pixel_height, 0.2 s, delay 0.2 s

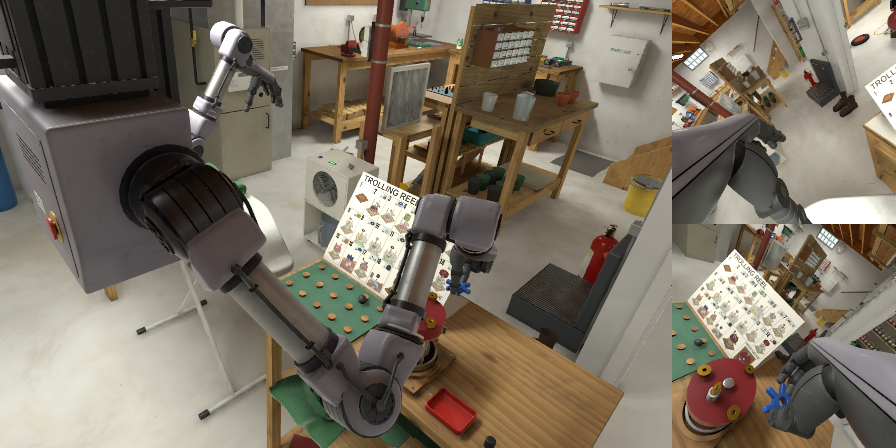R 284 534 708, 0 100 0, 46 0 89, 27, tips 15 23 124, 23 70 125, 5 59 125, -12 43 56, -28 40 51. L -195 390 1345, 0 100 0, -73 0 -68, 96, tips 15 12 123, 26 -105 124, 5 -106 125, -16 -106 122, -40 -102 103. Base. Camera 805, 4 51 86, 100 -7 0

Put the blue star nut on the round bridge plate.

R455280270500500500485t501516497i499492498m500494497r500500500l500500500 L262104415t500500500 B469572500
